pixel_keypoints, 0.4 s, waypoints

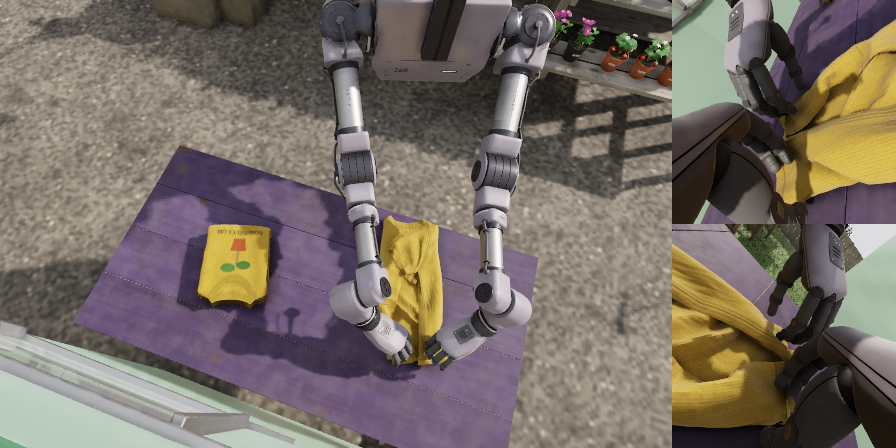R 138 307 1077, 3 61 79, 92 30 -27, 39, tips 15 19 124, 23 74 125, 5 74 125, -13 74 122, -34 74 110. L 269 315 1075, -7 60 79, 93 -24 27, 39, tips 15 -20 124, 23 -74 125, 5 -74 125, -13 -74 122, -34 -75 110. Base. Camera 1138, 1 -41 -91

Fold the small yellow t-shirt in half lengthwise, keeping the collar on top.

R555652507540672509565687507t500500500i500500500m500500500r500500500l500500500 L617658507614678509592691508t500500500i500500500m500500500r500500500l500500500 B500500500
